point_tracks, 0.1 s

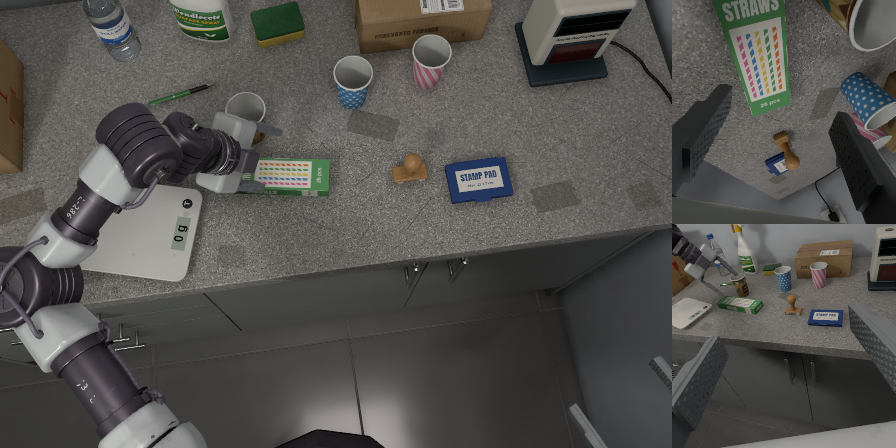R 331 196 746, -44 -75 50, 88 -47 7, 104. L -115 -108 1046, 41 -3 91, 32 -93 -18, 82. Camera 1080, -1 -30 -95
0: (692.8, 489.3, 0.686)
1: (573.5, 417.4, 0.742)
2: (663.5, 365.4, 0.751)
10: (222.6, 152.2, 0.936)
11: (273.9, 127.4, 1.037)
12: (255.3, 186.6, 1.055)

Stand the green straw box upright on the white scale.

0: (692.6, 489.5, 0.686)
1: (573.3, 417.6, 0.741)
2: (663.3, 365.6, 0.750)
10: (230.2, 147.7, 0.955)
11: (276.2, 129.8, 1.063)
12: (266.0, 190.3, 1.064)
